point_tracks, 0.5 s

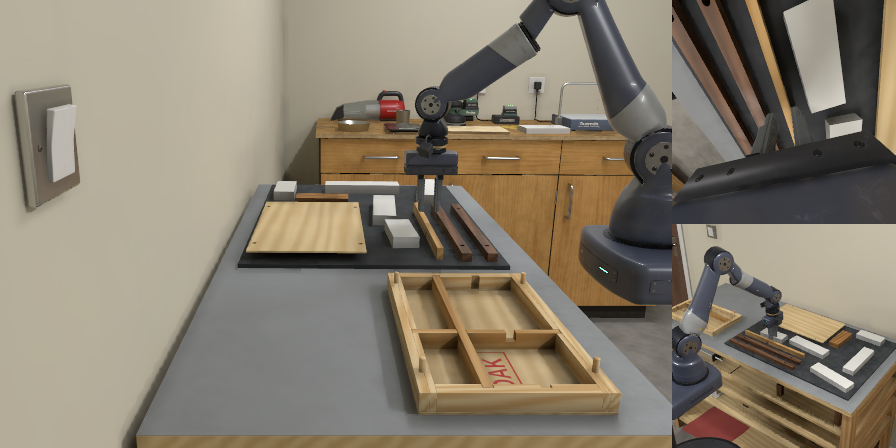R 205 -40 1408, -1 96 27, -100 0 -1, 23. Base. Camera 409, 1 -96 -27
0: (430.2, 150.8, 1.376)
1: (437.4, 204.8, 1.408)
2: (418.0, 204.7, 1.407)
base: (0.000, 0.000, 0.000)

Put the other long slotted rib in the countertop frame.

0: (429.4, 156.4, 1.378)
1: (436.7, 210.2, 1.410)
2: (417.3, 210.1, 1.410)
